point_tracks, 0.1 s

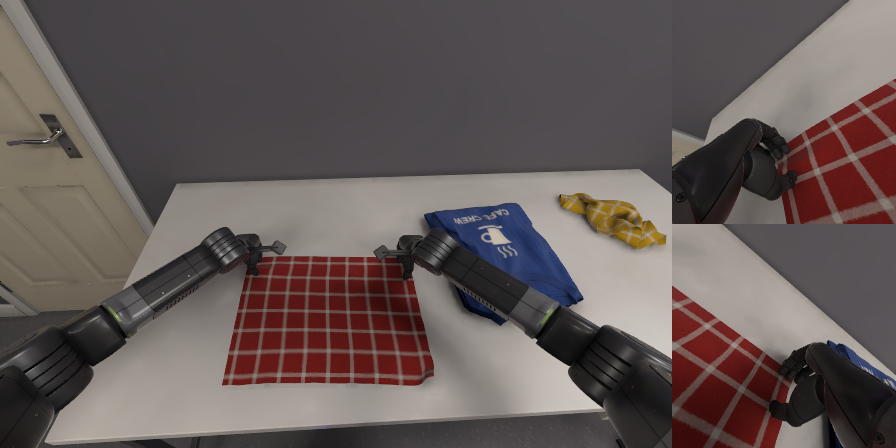R 178 113 809, 0 69 72, 0 -72 69, 39, tips 14 19 125, 21 74 126, 4 73 125, -13 74 122, -28 77 109. L -210 109 814, 0 69 72, 9 72 -69, 26, tips 16 -27 123, 21 -68 125, 4 -68 125, -13 -63 122, -28 -65 110. Base. Head -3 45. Camera 1486, 0 -71 -70
0: (411.0, 235.8, 0.722)
1: (404.5, 275.5, 0.788)
2: (401.1, 257.0, 0.829)
3: (0.014, 0.019, 0.125)
4: (0.021, 0.074, 0.126)
5: (0.004, 0.073, 0.125)
6: (-0.013, 0.074, 0.122)
7: (-0.028, 0.077, 0.109)
10: (245.5, 234.3, 0.727)
11: (254.5, 271.6, 0.798)
12: (256.1, 257.5, 0.830)
13: (0.016, -0.027, 0.123)
14: (0.021, -0.068, 0.125)
15: (0.004, -0.068, 0.125)
16: (-0.013, -0.063, 0.122)
17: (-0.028, -0.065, 0.110)
base: (0.000, 0.000, 0.000)
head: (-0.051, 0.780)

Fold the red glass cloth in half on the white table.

0: (410.9, 237.4, 0.723)
1: (404.3, 276.0, 0.791)
2: (401.2, 259.2, 0.828)
3: (0.015, 0.022, 0.125)
4: (0.021, 0.071, 0.126)
5: (0.004, 0.071, 0.125)
6: (-0.013, 0.072, 0.122)
7: (-0.028, 0.076, 0.109)
10: (245.6, 235.4, 0.729)
11: (254.3, 273.4, 0.798)
12: (256.1, 257.8, 0.833)
13: (0.016, -0.023, 0.124)
14: (0.021, -0.069, 0.125)
15: (0.004, -0.070, 0.126)
16: (-0.013, -0.068, 0.122)
17: (-0.028, -0.070, 0.110)
